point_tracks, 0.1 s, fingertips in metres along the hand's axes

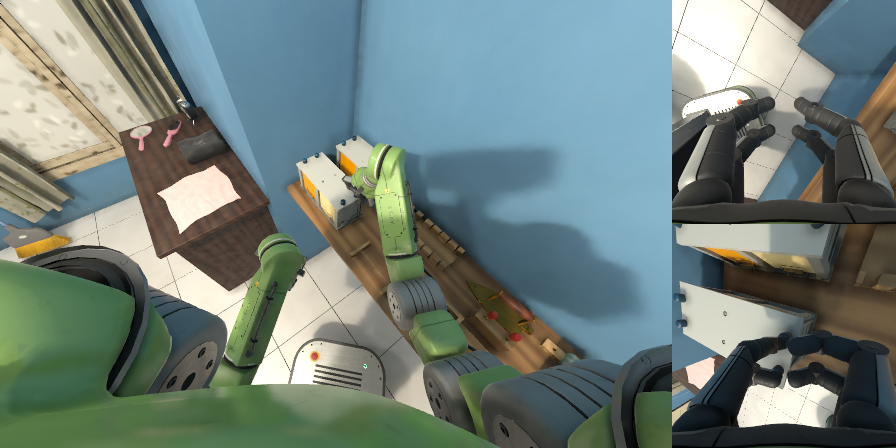R 76 -108 751, -15 11 98, 71 70 3, 0, tips 0 0 146, 18 11 108, -18 11 108, -18 -11 108. L -137 150 701, -9 33 94, 43 -84 33, 20, tips 19 18 147, 18 -18 147, -18 -18 147, -18 18 146. Base. Camera 1553, 0 -55 -84
0: (368.3, 180.1, 0.633)
1: (355.5, 188.7, 0.751)
2: (359.7, 192.9, 0.751)
3 thumb: (0.000, 0.000, 0.146)
4 index: (0.018, 0.011, 0.108)
5 middle: (-0.018, 0.011, 0.108)
6 ring: (-0.018, -0.011, 0.108)
10: (286.6, 265.0, 0.588)
11: (294.2, 265.0, 0.707)
12: (287.9, 276.8, 0.694)
13 thumb: (0.019, 0.018, 0.147)
14 index: (0.018, -0.018, 0.147)
15 middle: (-0.018, -0.018, 0.147)
16 ring: (-0.018, 0.018, 0.146)
base: (0.000, 0.000, 0.000)

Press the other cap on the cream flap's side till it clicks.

0: (368.1, 184.3, 0.647)
1: (355.6, 192.3, 0.765)
2: (359.7, 196.4, 0.765)
3 thumb: (0.000, 0.001, 0.147)
10: (286.7, 265.1, 0.588)
11: (294.3, 265.1, 0.707)
12: (287.9, 277.0, 0.694)
14 index: (0.018, -0.019, 0.146)
